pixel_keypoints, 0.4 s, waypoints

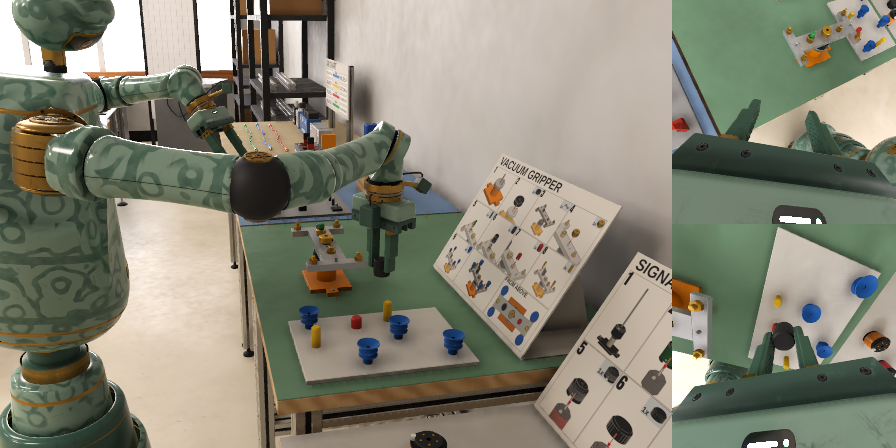R 82 69 1120, -1 95 32, 69 23 -68, 28. L -248 -168 1504, 57 82 -2, -44 28 -86, 64. Base. Camera 555, 0 -95 -32

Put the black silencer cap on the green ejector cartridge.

R508411609504497597511501615 L370334500 B500500500
